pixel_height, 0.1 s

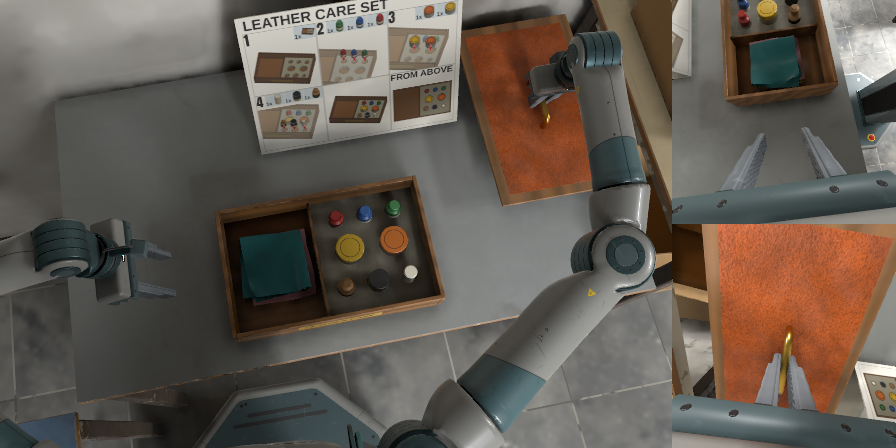R 422 1188 635, -4 98 20, -98 0 -19, 12. L -296 1142 260, 33 94 7, 20 0 -98, 60. Base. Camera 1264, 1 95 30, 100 -1 0

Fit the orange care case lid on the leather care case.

R538098080500500500489 L163274122 B500500500
